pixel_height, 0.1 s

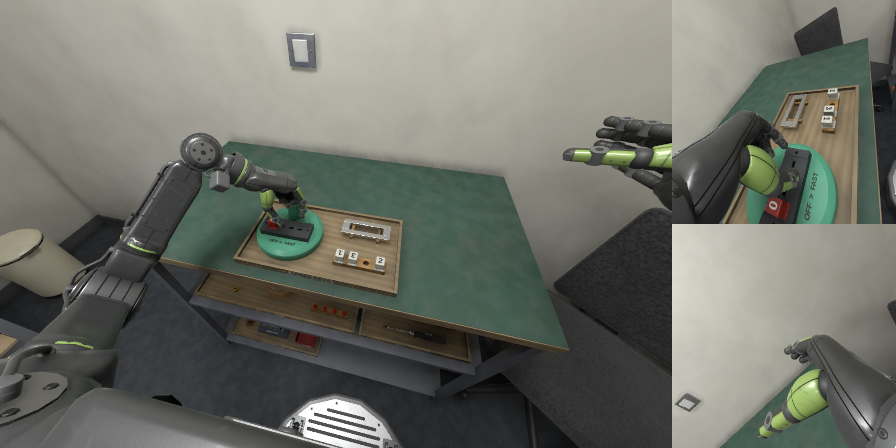R 340 158 297, -57 18 80, 81 -3 58, 96, tips 15 -12 123, 21 106 124, 4 106 125, -13 107 122, -28 104 102. L -104 406 398, 21 97 -14, -90 13 -41, 20, tips 15 -22 124, 16 -71 125, 7 -44 74, -10 -40 66, -22 -40 60. Base. Camera 514, 0 73 68, 100 0 0

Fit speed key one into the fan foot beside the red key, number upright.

R595139356500500500500 L297219108511534508501t500500500i500500500m500500499r500500500l500500500 B500500500
